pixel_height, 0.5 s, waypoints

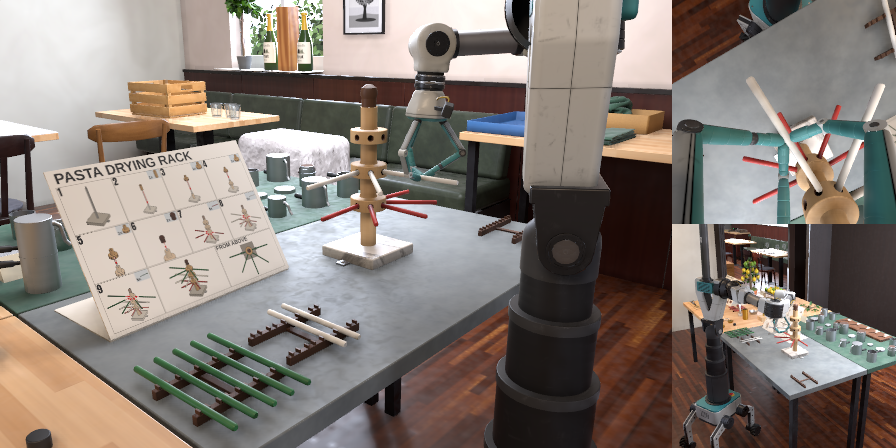R 173 297 1212, -6 100 -4, -98 -5 18, 5, tips 0 -6 166, 13 7 167, -5 2 167. Base. Camera 470, 0 29 96, 100 1 0

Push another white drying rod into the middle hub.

R415188173500500500495t500504498i493496497m506499497 B500500500
